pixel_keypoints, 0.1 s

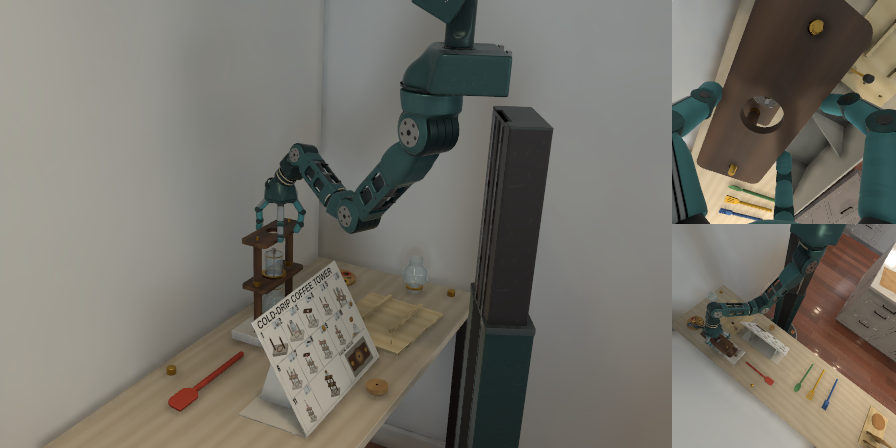R -156 21 2140, -3 94 35, 88 19 -43, 97, tips 0 -73 151, 42 24 152, -42 24 152. Base. Camera 1094, 3 -94 -35

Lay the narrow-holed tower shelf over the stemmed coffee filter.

R445449500426504501463515499t500497500i505503500m494503500 B500500500
